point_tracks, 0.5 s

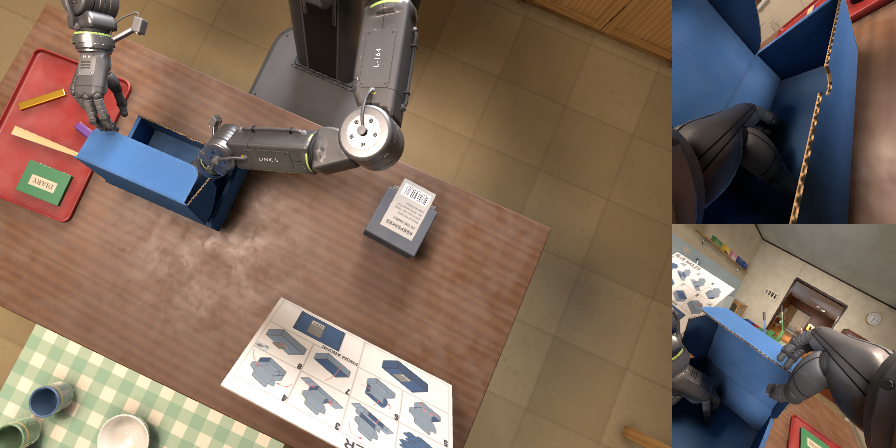R -403 -193 849, 11 66 75, -19 75 -63, 31, tips 13 17 104, 20 62 105, 5 59 105, -8 33 54, -18 33 50. L -310 -99 1054, -3 15 99, 93 -36 8, 81, tips 13 10 102, 18 -88 104, 4 -90 105, -10 -90 102, -24 -87 86. Base. Camera 1047, 1 -13 -99
0: (82.1, 57.5, 0.760)
1: (122.7, 109.6, 0.865)
2: (109.2, 126.4, 0.833)
3: (0.013, 0.017, 0.104)
4: (0.020, 0.062, 0.105)
5: (0.005, 0.059, 0.105)
6: (-0.008, 0.033, 0.054)
7: (-0.018, 0.033, 0.050)
10: (184.0, 165.5, 0.936)
11: (220.3, 171.9, 1.059)
12: (178.3, 187.4, 1.050)
13: (0.013, 0.010, 0.102)
14: (0.018, -0.088, 0.104)
15: (0.004, -0.090, 0.105)
16: (-0.010, -0.090, 0.102)
17: (-0.024, -0.087, 0.086)
base: (0.000, 0.000, 0.000)

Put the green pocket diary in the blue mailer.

0: (67.6, 48.1, 0.771)
1: (104.7, 86.7, 0.890)
2: (101.9, 107.6, 0.868)
5: (0.006, 0.061, 0.105)
6: (-0.008, 0.033, 0.055)
7: (-0.018, 0.033, 0.049)
10: (185.9, 167.8, 0.950)
11: (221.1, 173.5, 1.071)
12: (183.7, 187.6, 1.066)
13: (0.011, 0.007, 0.102)
14: (0.018, -0.090, 0.104)
15: (0.005, -0.072, 0.108)
